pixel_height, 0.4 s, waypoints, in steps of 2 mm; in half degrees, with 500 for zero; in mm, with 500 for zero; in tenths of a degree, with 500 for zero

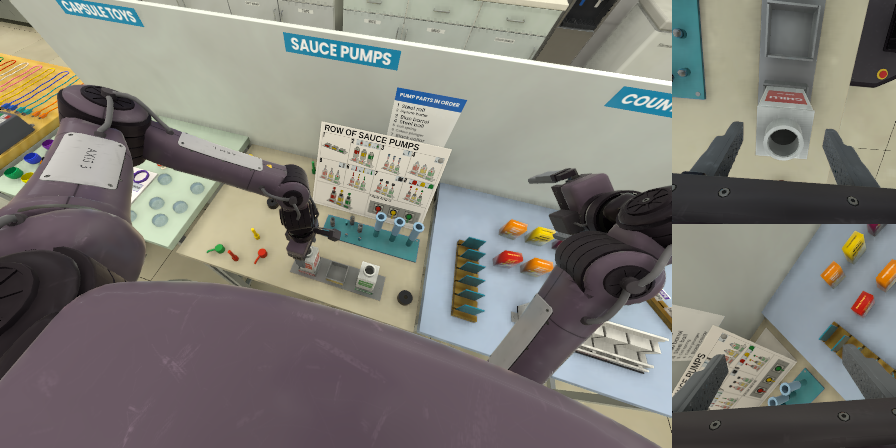R 411 389 261, 20 77 61, 44 49 -75, 110. L -87 673 293, 0 100 0, -31 0 -95, 76. Base. Camera 1580, 0 87 50, 100 0 0

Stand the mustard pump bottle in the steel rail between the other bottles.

R549207596 L288235474500481500500 B500500500
